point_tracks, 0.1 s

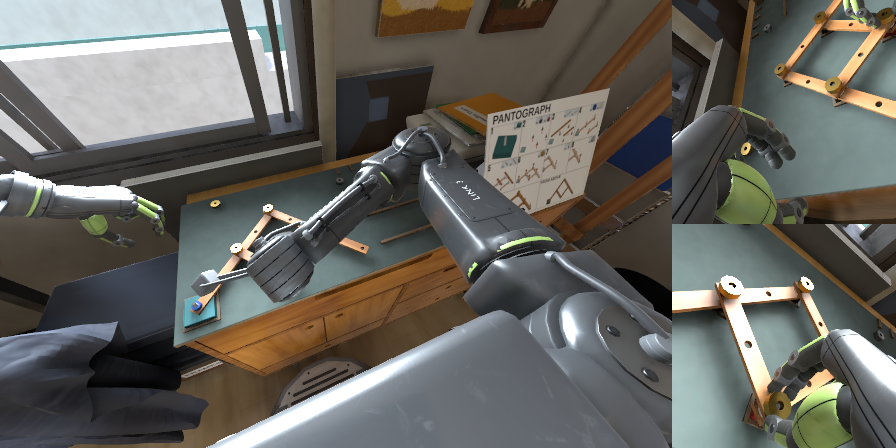R -112 101 492, -1 63 78, -27 -75 60, 18, tips 14 28 124, 24 60 126, 6 62 125, -10 43 56, -22 42 50. L -396 24 458, 0 63 78, -75 52 -41, 36, tips 14 -22 124, 23 -73 126, 6 -72 125, -10 -40 66, -21 -39 60. Base. Head -21 51. Camera 504, 0 -63 -78
0: (272.6, 237.7, 0.398)
1: (285.3, 276.9, 0.480)
2: (283.1, 261.9, 0.503)
3: (0.014, 0.028, 0.124)
4: (0.024, 0.060, 0.126)
5: (0.006, 0.062, 0.125)
6: (-0.010, 0.043, 0.056)
7: (-0.022, 0.042, 0.050)
10: (91.5, 191.3, 0.364)
11: (125.9, 242.0, 0.446)
12: (156.1, 227.4, 0.469)
13: (0.014, -0.022, 0.124)
14: (0.023, -0.073, 0.126)
15: (0.006, -0.072, 0.125)
16: (-0.010, -0.040, 0.066)
17: (-0.021, -0.039, 0.060)
base: (0.000, 0.000, 0.000)
head: (-0.372, 0.890)

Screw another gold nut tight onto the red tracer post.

0: (272.1, 237.6, 0.397)
1: (284.7, 273.8, 0.484)
2: (283.2, 264.6, 0.498)
3: (0.015, 0.033, 0.123)
4: (0.023, 0.057, 0.125)
5: (0.006, 0.059, 0.124)
7: (-0.021, 0.042, 0.051)
10: (91.4, 191.3, 0.364)
11: (125.8, 242.0, 0.446)
12: (156.0, 227.4, 0.469)
13: (0.015, -0.022, 0.124)
head: (-0.370, 0.891)
